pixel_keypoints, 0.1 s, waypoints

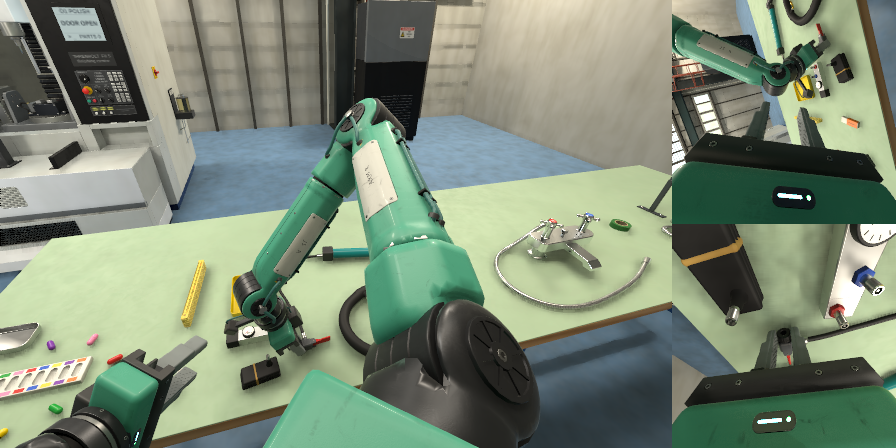R -90 287 696, 32 72 61, -34 -51 79, 20. L -192 181 385, 18 -11 98, -37 91 18, 40. Camera 639, 0 -84 -54

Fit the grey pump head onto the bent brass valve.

R434620466460667482459656460 L294792582
